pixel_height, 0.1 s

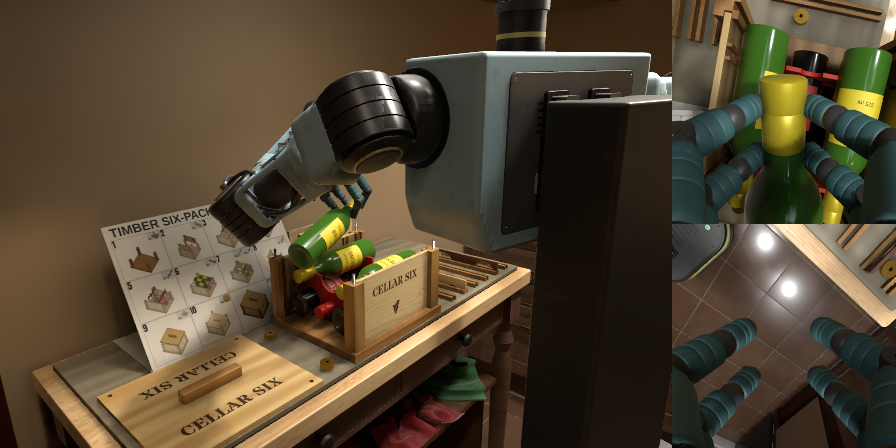R 441 290 1145, 0 100 0, 7 0 100, 32, tips 18 -24 131, 19 24 131, -19 24 131, -19 -24 131. L 23 264 1069, 22 92 32, 83 0 -55, 20, tips 19 18 130, 19 -19 130, -19 -18 131, -19 18 131. Base. Camera 533, -1 27 96, 100 3 0

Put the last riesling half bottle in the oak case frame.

R524204243500500500501t500500500i500500500m500500500r500500500 L376211249481521515485t500477490i500537477m500537477r500464479 B500500500
